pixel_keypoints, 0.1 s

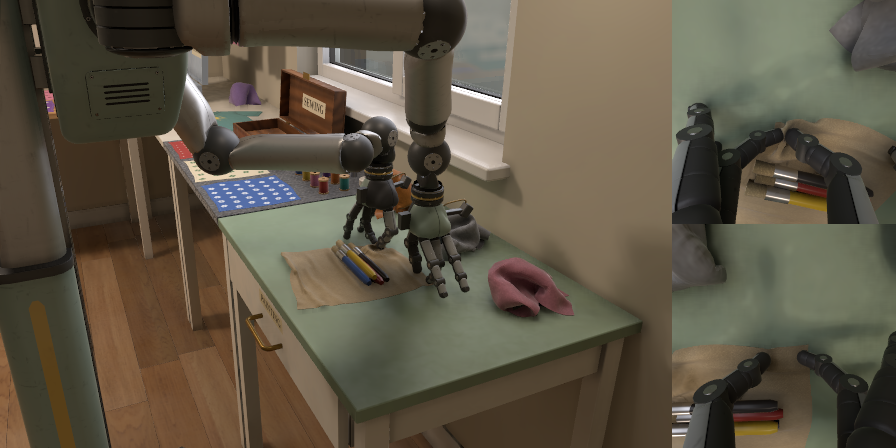R 171 91 1188, 2 91 40, 41 36 -84, 28, tips 0 -23 145, 23 103 129, 0 22 146, -23 102 129. L 90 38 1320, 1 93 38, 61 29 -74, 0, tips 0 10 143, 23 -84 143, 0 -7 144, -23 -77 145. Base. Camera 1327, -1 -92 -39

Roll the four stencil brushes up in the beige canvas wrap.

R589485501580563499592576504t500504499i500498502m500496499r500498502 L541447500543528500537523500t500497499i500496497m500504499r500500500 B500500500
